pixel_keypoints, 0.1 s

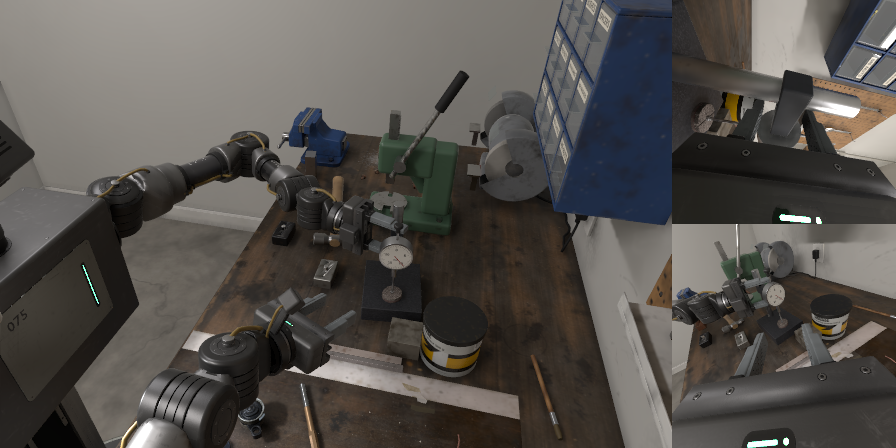R -4 134 742, 61 -22 76, 78 37 -51, 49. L 124 34 941, 83 32 -45, 0 -81 -58, 54. Camera 721, 0 -81 -58

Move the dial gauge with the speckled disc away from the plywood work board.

R443674500 L511495501562513513560534489
